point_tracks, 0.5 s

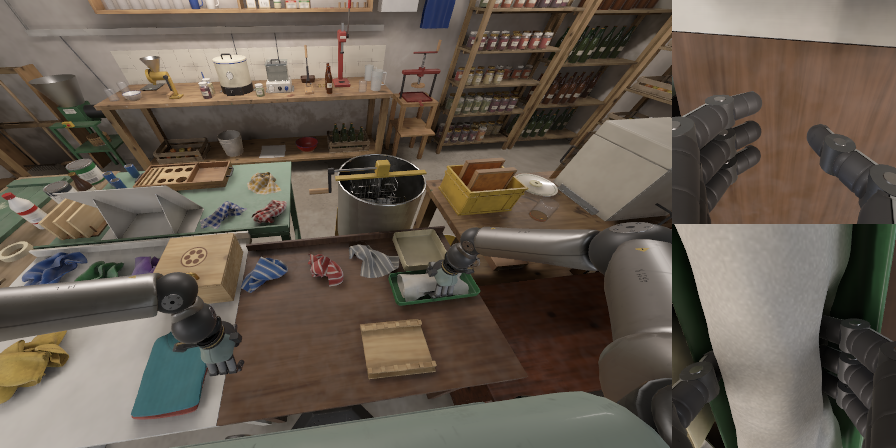R 380 233 869, 0 59 81, 12 80 -59, 64, tips 0 -52 145, 23 29 147, 0 29 146, -23 29 146. L -286 359 624, 0 69 73, -11 -72 68, 33, tips 0 26 145, 23 -25 147, 0 -25 147, -23 -25 147. Base. Camera 818, 0 -69 -73
0: (445.4, 270.1, 0.773)
1: (429.0, 273.1, 0.894)
2: (437.1, 293.7, 0.845)
3: (0.000, -0.052, 0.145)
4: (0.023, 0.029, 0.147)
5: (0.000, 0.029, 0.146)
6: (-0.023, 0.029, 0.146)
10: (215.7, 338.5, 0.537)
11: (234.4, 341.6, 0.642)
12: (230.5, 363.1, 0.605)
13: (0.000, 0.026, 0.145)
14: (0.023, -0.025, 0.147)
15: (0.000, -0.025, 0.147)
16: (-0.023, -0.025, 0.147)
base: (0.000, 0.000, 0.000)

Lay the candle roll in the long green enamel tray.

0: (444.0, 268.5, 0.778)
1: (428.1, 272.2, 0.899)
2: (436.4, 292.9, 0.848)
3: (0.000, -0.041, 0.145)
4: (0.023, 0.043, 0.146)
5: (0.000, 0.043, 0.146)
6: (-0.023, 0.043, 0.147)
10: (215.5, 338.5, 0.537)
11: (234.2, 341.6, 0.642)
12: (230.3, 363.0, 0.606)
14: (0.023, -0.024, 0.147)
15: (0.000, -0.024, 0.147)
16: (-0.023, -0.024, 0.147)
